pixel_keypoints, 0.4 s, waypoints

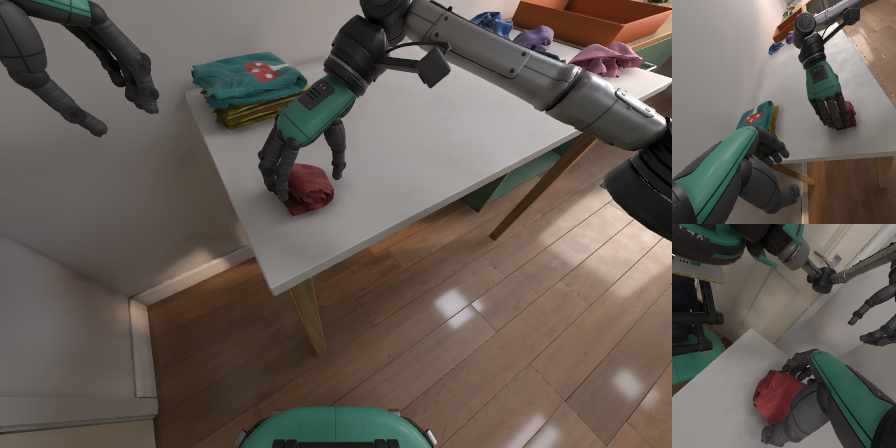R -39 -65 365, -8 64 76, -84 37 -40, 82, tips 15 -2 125, 21 95 125, 4 95 125, -13 96 121, -27 90 109. L -235 -123 260, 1 60 80, -54 68 -50, 40, tips 15 -20 124, 21 -74 126, 4 -74 125, -13 -75 122, -28 -77 109. Base. Head 0 32. Camera 1087, 0 -59 -80

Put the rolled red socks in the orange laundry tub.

R469315492491424477455446524t500519500i500479500m500480500r500479500l500482500 L157107500254351495312312504t500500500i500500500m500500500r500500500l500500500 B500500500
